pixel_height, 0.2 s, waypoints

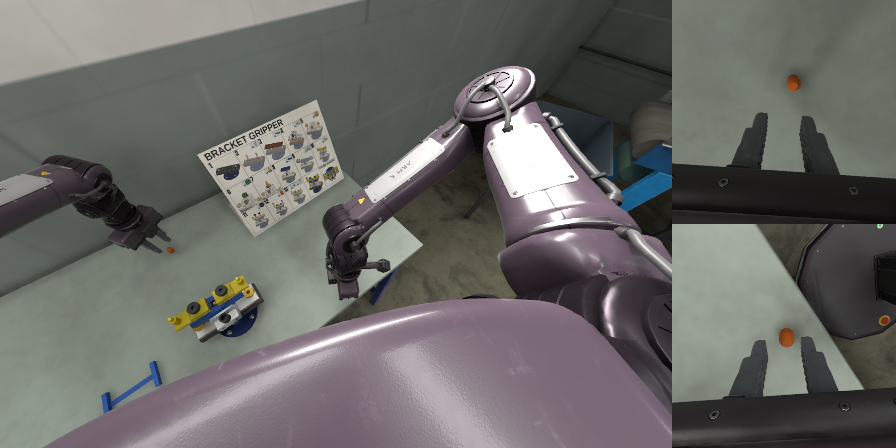R 26 629 196, 0 100 0, 12 0 -99, 30. L -523 599 313, 0 100 -1, 25 1 97, 30. Base. Camera 678, 0 84 54, 100 0 0

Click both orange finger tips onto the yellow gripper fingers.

R344285050 L162242050501487500500 B500500500
